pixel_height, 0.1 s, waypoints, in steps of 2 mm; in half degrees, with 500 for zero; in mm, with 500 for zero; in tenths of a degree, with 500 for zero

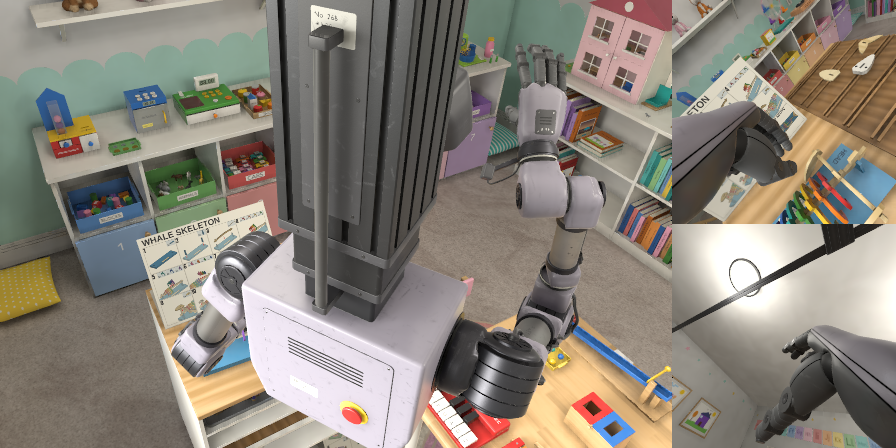R 332 424 919, 0 -3 100, 1 -100 -3, 96, tips 15 -12 123, 26 105 124, 5 106 125, -16 106 122, -40 102 103. L -172 1205 1155, 2 100 0, 15 -1 -99, 15, tips 15 -32 125, 22 -62 126, 5 -62 126, -11 -40 66, -27 -38 59. Base. Camera 1388, 1 64 77, 100 -2 0

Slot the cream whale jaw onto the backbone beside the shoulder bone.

R516081481499500501500t500500500i500500500r500500500 L270286092500499500501t500500500i501500500m500500500r500500500l500500499 B517547454
